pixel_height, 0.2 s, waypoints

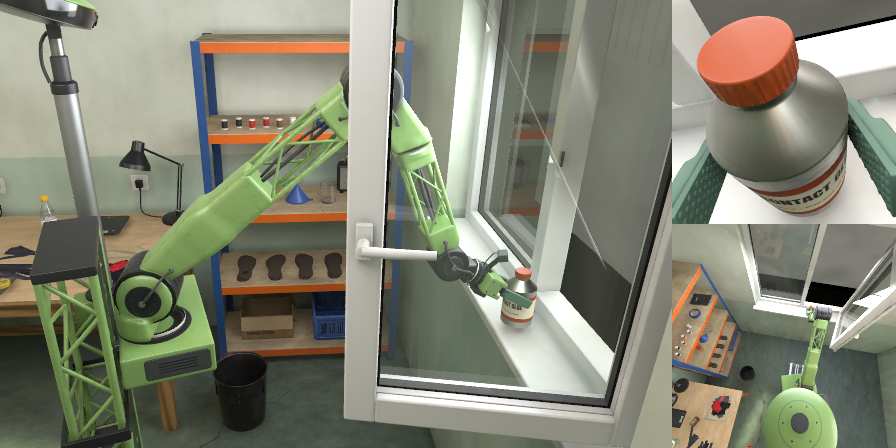R 483 745 1239, 85 50 14, 16 0 -99, 79. Base. Camera 974, 0 40 91, 100 -1 0

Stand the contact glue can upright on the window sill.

R518298215500500500490 B500500500
